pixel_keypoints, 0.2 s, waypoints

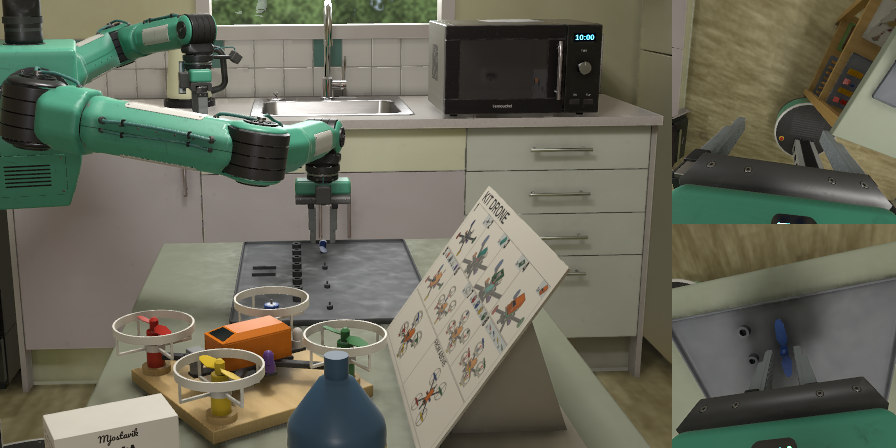R -27 27 2023, 0 97 23, 100 -1 4, 29. L -316 -241 2293, 0 97 24, 25 23 -94, 110. Base. Camera 1341, -1 -97 -24

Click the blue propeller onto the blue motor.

R486439501474525501498525501 L362267500368350500361339500 B500500500
